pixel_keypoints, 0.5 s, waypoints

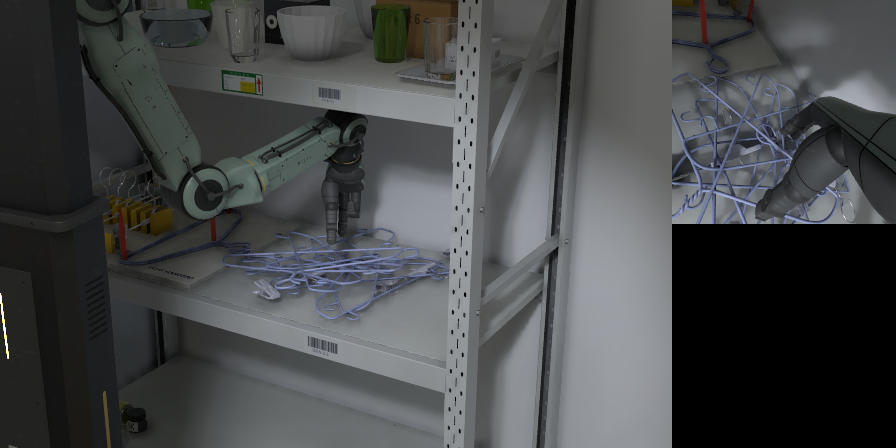R -3 17 2218, -5 99 13, 8 -13 99, 106, tips 19 -8 149, 30 115 152, 8 120 150, -13 48 79. Base. Camera 901, -1 -94 -35

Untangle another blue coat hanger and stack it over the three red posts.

R412451507418547516437515513i500505498m500500500r500501499
